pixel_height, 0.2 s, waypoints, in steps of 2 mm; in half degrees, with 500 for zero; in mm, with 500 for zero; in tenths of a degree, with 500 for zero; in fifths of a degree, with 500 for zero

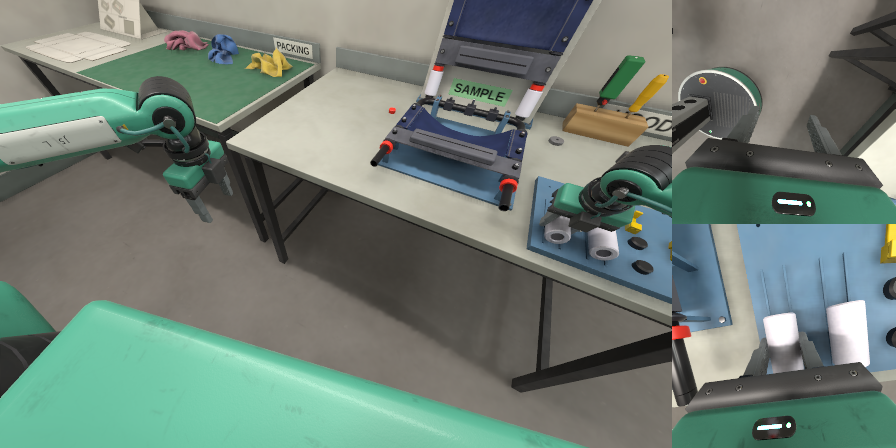R 507 453 365, 18 94 29, 87 -1 -50, 42. L -258 398 382, 0 100 0, 27 0 96, 72. Base. Head 15 51. Camera 1292, 0 78 63, 100 0 0

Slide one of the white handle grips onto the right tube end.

R560220426500500500490 L216202447
